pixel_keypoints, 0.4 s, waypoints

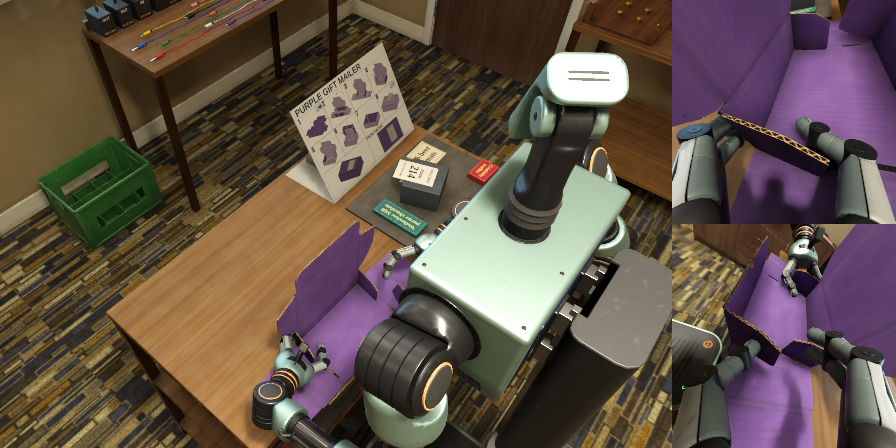R 150 143 1334, -72 69 1, -69 -71 -14, 51, tips 0 -36 146, 12 33 147, -12 33 147. L -57 277 1293, 32 -35 88, 85 51 -11, 42, tips 0 21 142, 12 -39 146, -12 -36 147. Base. Camera 2010, 0 -64 -77

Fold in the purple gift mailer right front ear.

R576553492556624479539602467t500503500i500500500m500501500 L456722507484687507468671506t500499501i500507499m500514498 B500500500
